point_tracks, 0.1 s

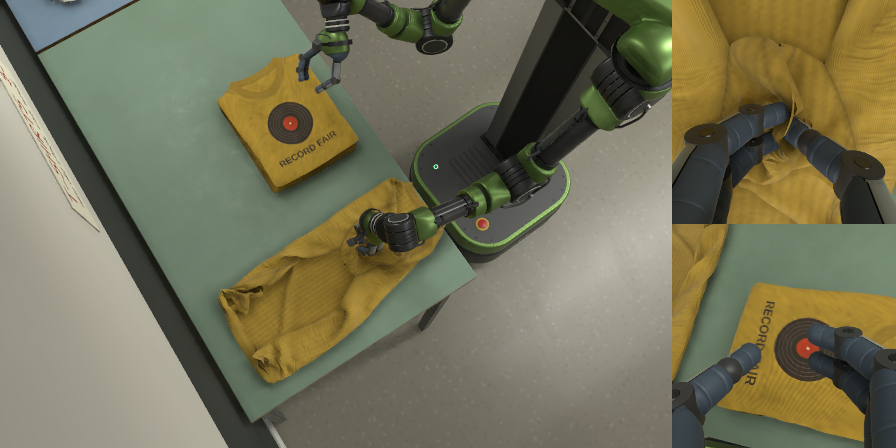R -60 -363 1854, -48 72 51, -74 -64 21, 34, tips 0 -26 145, 12 25 146, -12 25 146. L 74 54 1921, -18 41 89, -54 -80 25, 0, tips 0 6 146, 12 -5 147, -12 -6 148. Base. Camera 2715, -1 -29 -96
0: (333.7, 41.0, 1.793)
1: (319.1, 87.0, 1.849)
2: (303.6, 74.3, 1.860)
3: (0.000, -0.026, 0.145)
4: (0.012, 0.025, 0.146)
5: (-0.012, 0.025, 0.146)
10: (373.3, 225.1, 1.814)
11: (360.8, 240.4, 1.924)
12: (364.9, 246.6, 1.919)
13: (0.000, 0.006, 0.146)
14: (0.012, -0.005, 0.147)
15: (-0.012, -0.006, 0.148)
base: (0.000, 0.000, 0.000)

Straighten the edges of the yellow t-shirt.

0: (333.8, 41.0, 1.793)
1: (319.2, 87.0, 1.848)
2: (303.7, 74.3, 1.860)
4: (0.012, 0.025, 0.147)
5: (-0.012, 0.025, 0.147)
10: (374.3, 226.8, 1.824)
11: (363.4, 240.9, 1.936)
12: (367.6, 247.1, 1.931)
13: (0.000, -0.020, 0.131)
14: (0.012, 0.014, 0.137)
15: (-0.012, 0.017, 0.136)
